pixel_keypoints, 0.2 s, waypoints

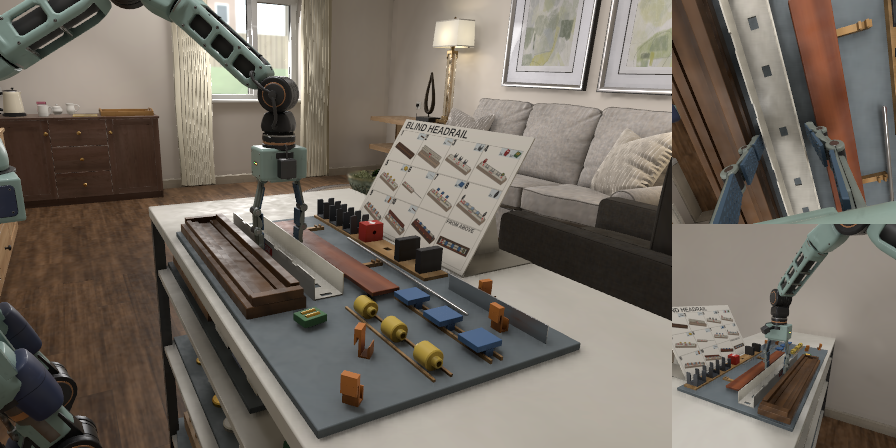R -116 24 1019, -3 96 29, 88 -11 46, 70. Base. Camera 371, 2 -96 -28

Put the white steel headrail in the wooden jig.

R442430499431518509454514491 B500500500
